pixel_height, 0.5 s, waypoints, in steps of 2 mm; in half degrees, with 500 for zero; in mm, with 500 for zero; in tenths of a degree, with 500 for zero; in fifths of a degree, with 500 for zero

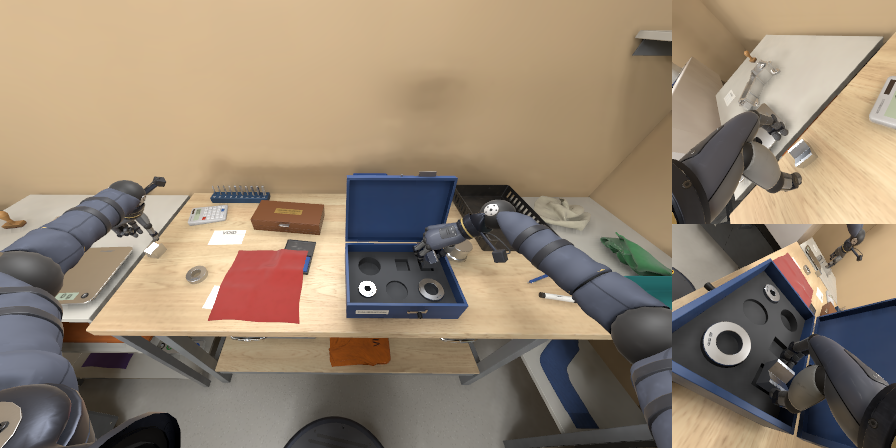R 290 554 437, 0 98 19, -100 0 1, 34, tips 15 21 124, 24 70 125, 6 70 125, -10 43 56, -22 42 51. L -634 540 517, 1 100 0, 96 -1 -28, 62, tips 15 -8 125, 24 -85 125, 6 -85 125, -10 -40 67, -21 -39 60. Base. Head 10 43. Camera 1540, 0 69 73, 100 0 0

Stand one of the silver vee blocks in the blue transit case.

R428255493500500500485t502522494i498486496m499489497r500499501l500500500 L145238487501489501501t500500500i500500500m500500500r500500500l500500499 B500500500
